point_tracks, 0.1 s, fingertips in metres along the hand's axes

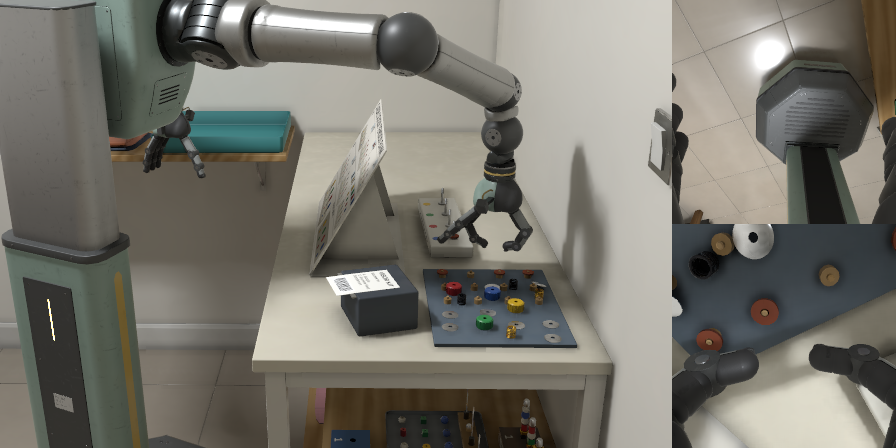R 313 48 1646, 1 93 37, -89 -15 42, 29, tips 0 -24 129, 23 103 129, 0 23 131, -23 100 131. L -402 -140 2104, 1 93 37, 90 16 -41, 126, tips 0 76 145, 23 -74 147, 0 -74 147, -23 -74 147. Base. Camera 721, -1 -93 -37
0: (497.6, 189.7, 1.602)
1: (506.3, 249.4, 1.636)
2: (481.9, 245.2, 1.656)
3 thumb: (0.000, -0.024, 0.129)
4 index: (0.023, 0.103, 0.129)
5 middle: (0.000, 0.023, 0.131)
6 ring: (-0.023, 0.100, 0.131)
10: (171.1, 120.5, 2.059)
11: (199.1, 170.9, 2.074)
12: (151.3, 163.4, 2.134)
13 thumb: (0.000, 0.076, 0.145)
14 index: (0.023, -0.074, 0.147)
15 middle: (0.000, -0.074, 0.147)
16 ring: (-0.023, -0.074, 0.147)
base: (0.000, 0.000, 0.000)

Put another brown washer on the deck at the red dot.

0: (502.4, 200.3, 1.594)
1: (510.8, 260.2, 1.628)
2: (486.4, 255.6, 1.649)
3 thumb: (0.000, -0.025, 0.129)
5 middle: (0.000, 0.022, 0.131)
6 ring: (-0.023, 0.103, 0.128)
10: (171.1, 120.6, 2.060)
11: (199.2, 170.9, 2.074)
12: (151.4, 163.5, 2.134)
